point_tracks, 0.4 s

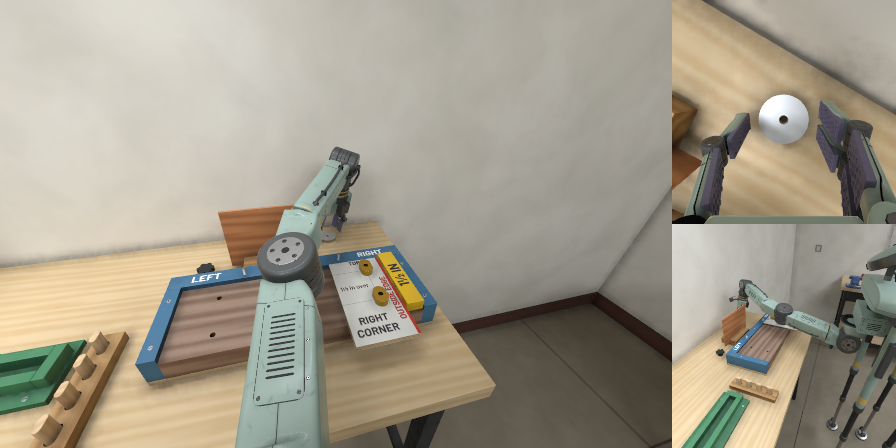R -25 17 855, -18 72 67, 73 -35 58, 70. Base. Camera 493, 0 -86 -52
0: (334.1, 199.3, 0.776)
1: (316.6, 233.5, 0.829)
2: (337.4, 223.5, 0.882)
base: (0.000, 0.000, 0.000)

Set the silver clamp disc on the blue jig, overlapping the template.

0: (333.5, 203.0, 0.783)
1: (316.2, 236.5, 0.838)
2: (336.8, 226.4, 0.890)
